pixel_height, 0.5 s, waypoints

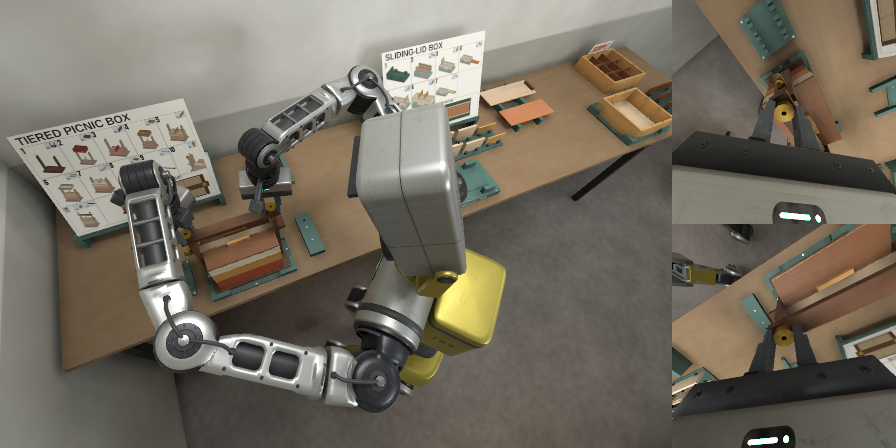R -121 685 426, -1 100 0, -99 -1 -16, 25. L -310 684 343, 0 100 0, 34 0 94, 25. Base. Camera 958, 5 87 49, 100 -6 0

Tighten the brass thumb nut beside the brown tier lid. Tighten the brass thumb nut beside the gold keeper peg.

R270205273499621499475 L184233274500619500475 B500500500
